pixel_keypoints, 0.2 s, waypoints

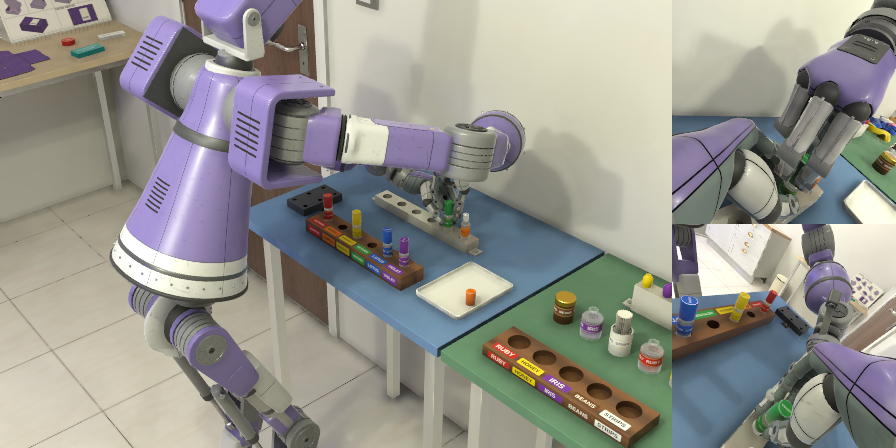R 255 -44 1943, 3 86 51, -82 -27 50, 22, tips 14 29 124, 23 65 125, 6 66 125, -10 41 66. L 256 -13 1968, 26 86 -43, -96 17 -23, 14, tips 15 -30 124, 23 -59 126, 6 -60 125, -10 -44 55. Base. Camera 1868, -3 -86 -51

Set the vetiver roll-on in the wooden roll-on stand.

R614398500619471502605467498t500500500i500500500m500500500r500500500 L594424500606491501614489499t502488497i499506498m500506498r500500500 B500500500
